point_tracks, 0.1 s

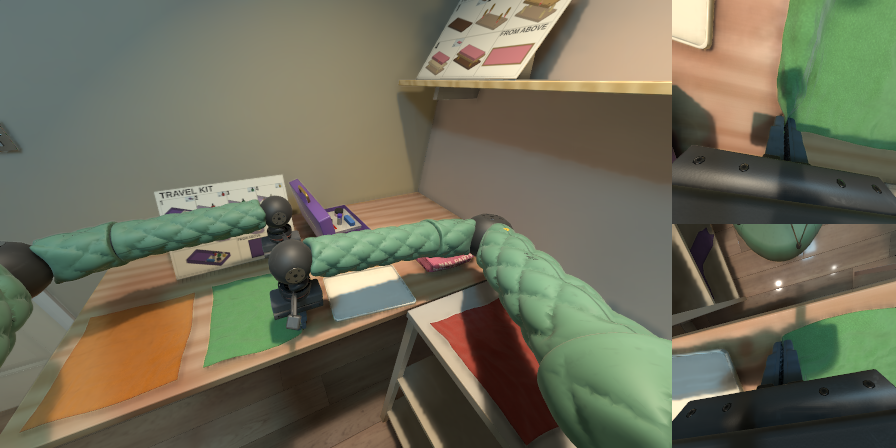R -88 249 561, 0 84 55, -94 19 -28, 2. L -162 140 729, 2 84 55, -94 19 -27, 4. Base. Camera 543, 0 -84 -54
0: (294.9, 290.2, 0.495)
1: (304.1, 321.1, 0.564)
2: (295.4, 323.8, 0.558)
10: (279.8, 236.4, 0.664)
11: (281.7, 266.9, 0.726)
12: (289.0, 265.2, 0.733)
base: (0.000, 0.000, 0.000)

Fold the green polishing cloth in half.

0: (279.1, 284.2, 0.469)
1: (294.2, 316.0, 0.540)
2: (286.0, 318.9, 0.535)
10: (267.9, 230.0, 0.638)
11: (274.7, 261.4, 0.704)
12: (281.0, 259.5, 0.709)
